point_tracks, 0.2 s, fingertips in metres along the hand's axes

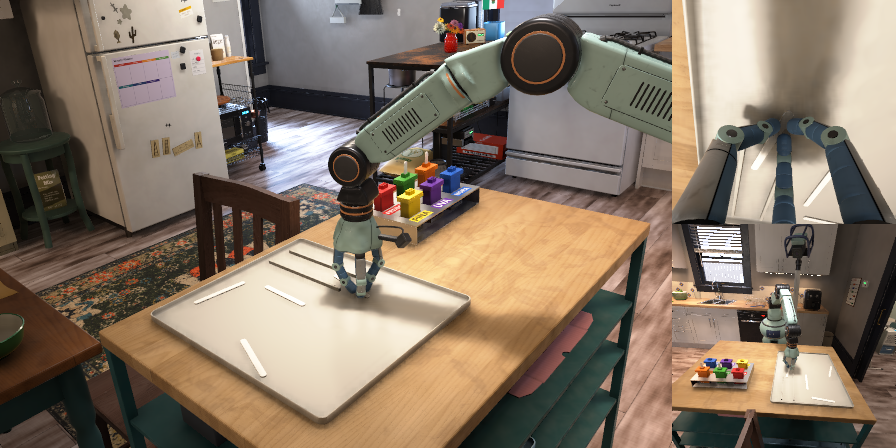R 45 121 1103, 5 91 41, -83 26 -48, 10, tips 0 -13 146, 11 6 146, -11 7 147. Base. Camera 574, -6 -91 -40
0: (356.4, 229.3, 1.054)
1: (364.9, 283.8, 1.110)
2: (352.1, 288.8, 1.096)
3 thumb: (0.000, -0.013, 0.146)
4 index: (0.011, 0.006, 0.146)
5 middle: (-0.011, 0.007, 0.147)
base: (0.000, 0.000, 0.000)

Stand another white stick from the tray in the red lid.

0: (356.5, 232.1, 1.056)
1: (363.6, 287.1, 1.110)
2: (353.9, 290.8, 1.099)
3 thumb: (0.000, -0.012, 0.146)
4 index: (0.007, 0.004, 0.146)
5 middle: (-0.007, 0.004, 0.147)
